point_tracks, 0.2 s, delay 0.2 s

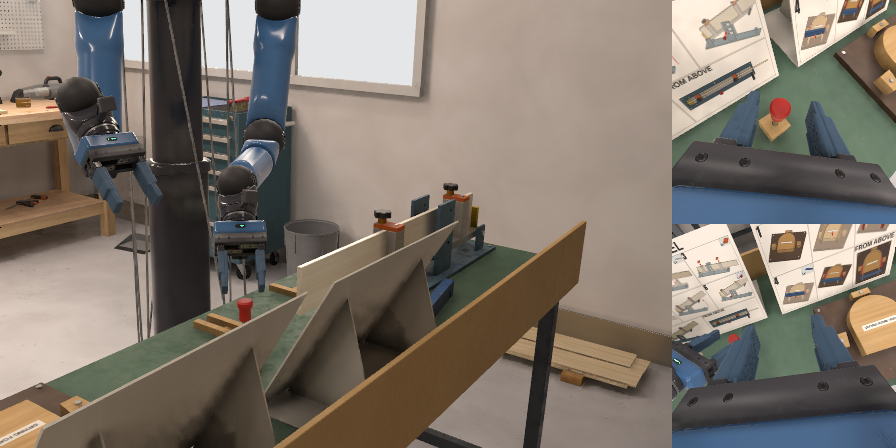R -325 -40 1157, 52 79 -33, -70 18 -69, 60. L -166 107 1276, 13 83 -54, -98 2 -19, 54. Base. Camera 634, 3 -96 -28
0: (103.5, 142.6, 1.196)
1: (156.1, 194.3, 1.184)
2: (111.9, 202.1, 1.129)
10: (238.5, 226.9, 1.340)
11: (221.1, 283.8, 1.268)
12: (262.8, 282.1, 1.283)
base: (0.000, 0.000, 0.000)

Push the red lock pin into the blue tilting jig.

0: (103.6, 142.4, 1.196)
1: (156.3, 194.1, 1.185)
2: (112.1, 201.9, 1.130)
10: (240.2, 242.4, 1.342)
11: (222.8, 300.2, 1.270)
12: (264.5, 298.3, 1.284)
